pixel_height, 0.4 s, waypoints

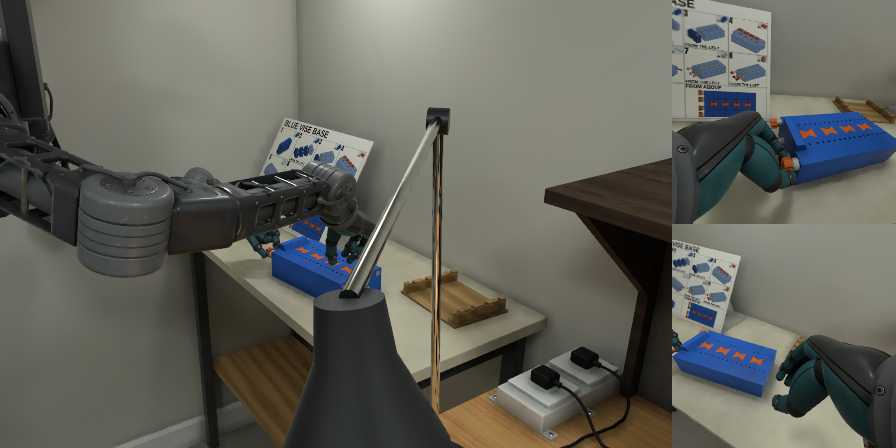R 10 450 1050, -24 93 29, 77 0 64, 20, tips 15 29 124, 24 64 125, 6 64 125, -10 40 66. L -153 541 1300, 42 77 -48, -73 -2 -68, 9, tips 15 -29 124, 15 -62 125, 7 -44 74, -10 -40 66. Base. Camera 595, 0 34 94, 100 0 0

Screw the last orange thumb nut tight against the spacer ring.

R340256144500500500501t500500500i500500500m500501500r500500499 L268249055545500451491t501487497i502512497m500500496r500500496 B500500500
